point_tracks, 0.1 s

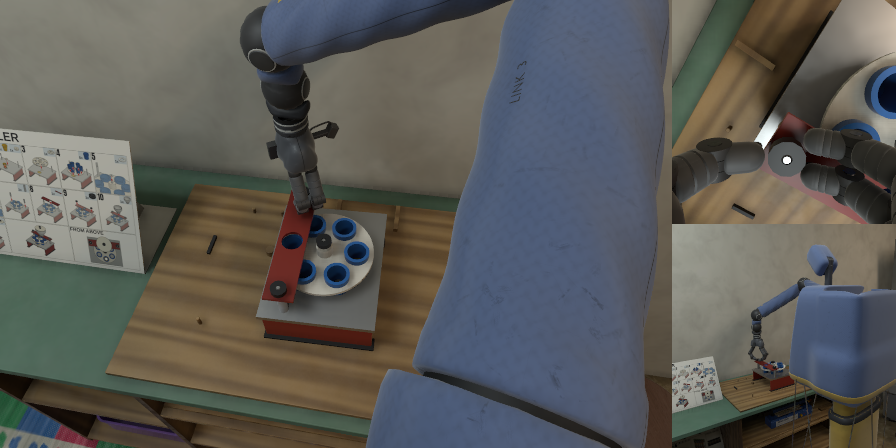R -68 -60 979, 5 62 78, 34 73 -60, 29, tips 0 -27 158, 15 24 160, -15 25 160. Camera 907, -4 -61 -79
0: (294.8, 150.0, 0.885)
1: (298.2, 185.2, 0.994)
2: (305.3, 201.8, 0.965)
3: (0.000, -0.027, 0.158)
4: (0.015, 0.024, 0.160)
5: (-0.015, 0.025, 0.160)

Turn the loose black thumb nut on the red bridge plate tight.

0: (294.2, 150.2, 0.885)
1: (293.0, 187.4, 0.990)
2: (308.9, 199.5, 0.968)
3: (0.000, -0.026, 0.158)
